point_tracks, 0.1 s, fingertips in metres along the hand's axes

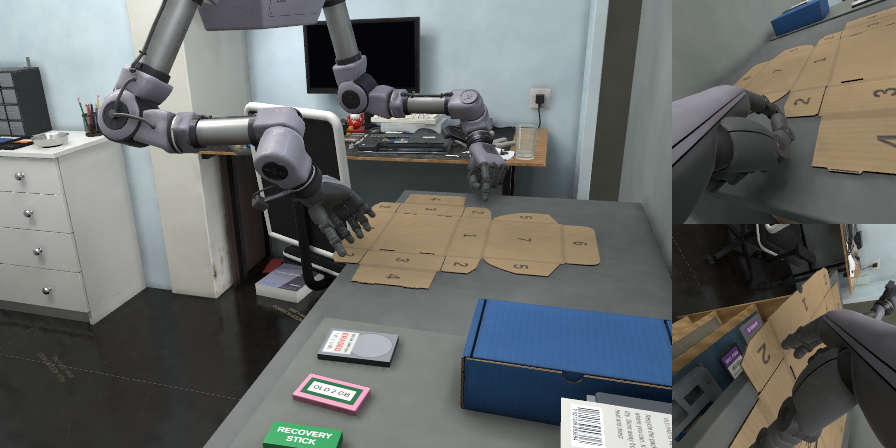R 22 35 1106, 54 84 6, 23 -22 95, 96, tips 15 -12 123, 26 106 124, 5 106 125, -16 106 122, -40 102 103. L 344 -67 1446, -15 99 8, -26 -12 96, 0, tips 33 -78 95, 26 -110 121, 5 -40 64, -11 -38 59, -27 -36 54. Base. Camera 1297, -5 -94 -34
0: (311.9, 187.4, 1.099)
1: (340.0, 249.5, 1.051)
2: (353.0, 234.2, 1.161)
3 thumb: (0.015, -0.012, 0.123)
4 index: (0.026, 0.106, 0.124)
5 middle: (0.005, 0.106, 0.125)
6 ring: (-0.016, 0.106, 0.122)
7 little: (-0.040, 0.102, 0.103)
10: (484.3, 146.7, 1.437)
11: (474.0, 195.3, 1.456)
12: (478.0, 195.9, 1.437)
13 thumb: (0.033, -0.078, 0.095)
14 index: (0.026, -0.110, 0.121)
15 middle: (0.005, -0.040, 0.064)
16 ring: (-0.011, -0.038, 0.059)
17 little: (-0.027, -0.036, 0.054)
base: (0.000, 0.000, 0.000)

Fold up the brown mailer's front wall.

0: (314.4, 181.4, 1.146)
1: (342.8, 240.3, 1.100)
2: (354.6, 225.4, 1.209)
4 index: (0.026, 0.106, 0.125)
10: (493.7, 148.0, 1.436)
11: (483.5, 196.6, 1.456)
12: (487.6, 197.2, 1.436)
